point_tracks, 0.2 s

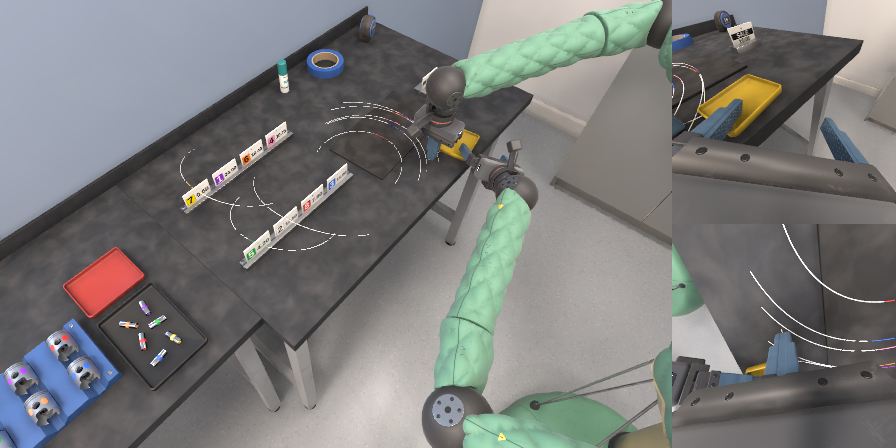R 245 -179 1110, 3 55 83, -77 -51 37, 0. L 384 -181 1131, -7 -56 82, 95 22 23, 110. Camera 826, -1 -57 -82
0: (438.8, 117.4, 1.010)
1: (434.5, 154.8, 1.106)
2: (427.7, 151.2, 1.114)
10: (500.5, 175.3, 1.032)
11: (504.4, 159.8, 1.145)
12: (460.7, 147.1, 1.116)

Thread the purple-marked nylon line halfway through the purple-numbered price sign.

0: (437.9, 117.7, 1.009)
1: (433.2, 155.4, 1.105)
2: (426.4, 151.7, 1.112)
10: (497.0, 177.3, 1.044)
11: (504.0, 163.1, 1.156)
12: (458.6, 152.3, 1.137)
